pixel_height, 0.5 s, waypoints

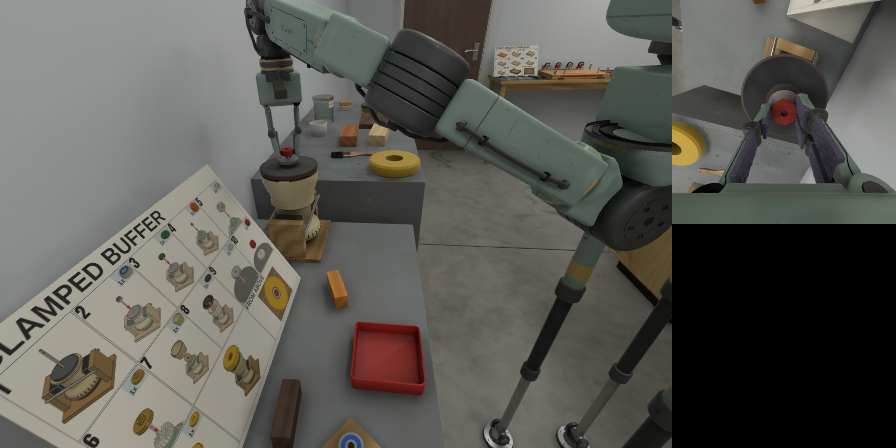R -117 220 691, 0 100 0, -98 0 -18, 30. Camera 470, -2 52 85, 100 4 0

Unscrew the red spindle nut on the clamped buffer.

R286145250500500501510
